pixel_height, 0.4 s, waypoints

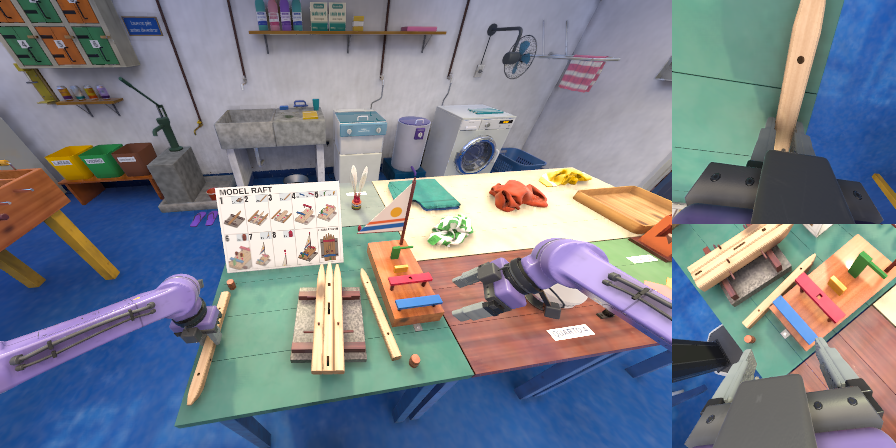R 296 473 300, -50 84 20, 38 0 92, 85. L -345 636 277, 0 100 0, -99 0 -11, 25. Base. Head -2 39. Camera 657, 0 63 77, 100 0 0

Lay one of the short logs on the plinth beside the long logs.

R459296184 L208335036500500500476 B500500500
